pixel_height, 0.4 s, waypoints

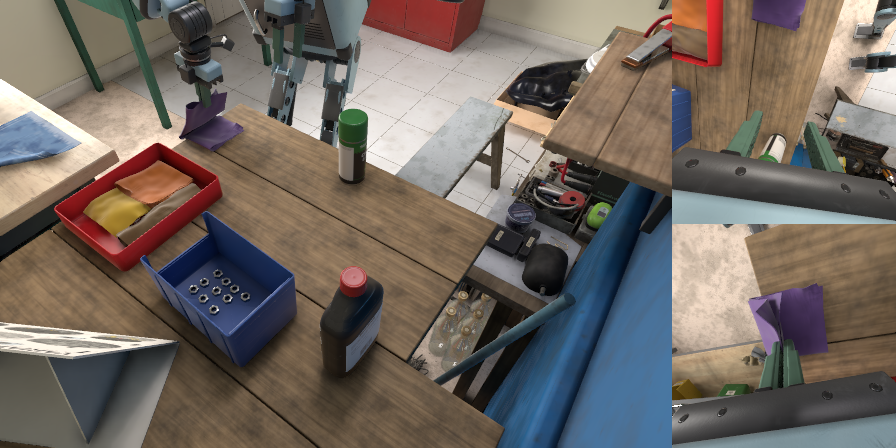R -341 653 992, -9 99 6, 80 11 -60, 3. L -113 507 952, -13 98 -16, 59 21 78, 54. Base. Camera 750, -1 75 66, 100 1 0

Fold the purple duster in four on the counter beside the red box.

R210110075508500512497 L287053244 B500500500
